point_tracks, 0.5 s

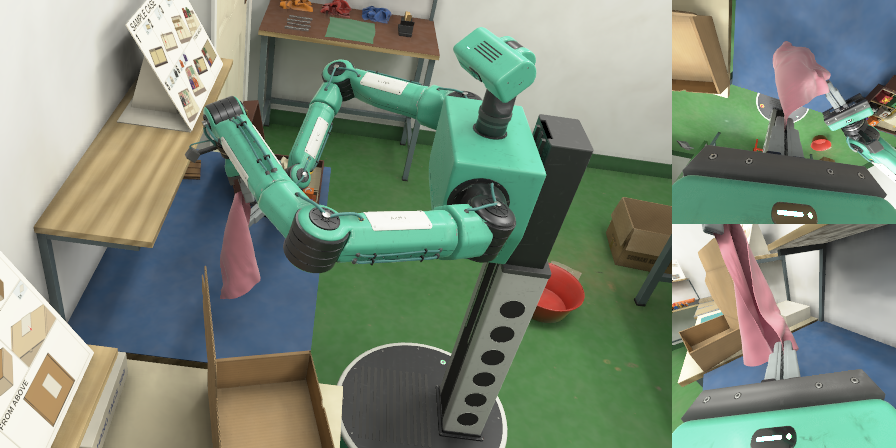R -229 -4 1660, -55 58 -61, -83 -43 35, 2. L -199 -65 1485, 15 77 62, -10 -62 78, 2. Base. Camera 2007, 13 -78 -61
0: (273.7, 195.6, 1.733)
1: (248.7, 223.3, 1.657)
2: (242.0, 219.7, 1.664)
10: (234.8, 150.9, 1.410)
11: (247.9, 192.0, 1.493)
12: (247.9, 197.5, 1.476)
base: (0.000, 0.000, 0.000)

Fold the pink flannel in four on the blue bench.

0: (277.9, 186.6, 1.741)
1: (256.0, 216.9, 1.668)
2: (248.7, 213.4, 1.675)
10: (237.4, 155.2, 1.419)
11: (251.9, 198.4, 1.494)
12: (248.9, 203.9, 1.476)
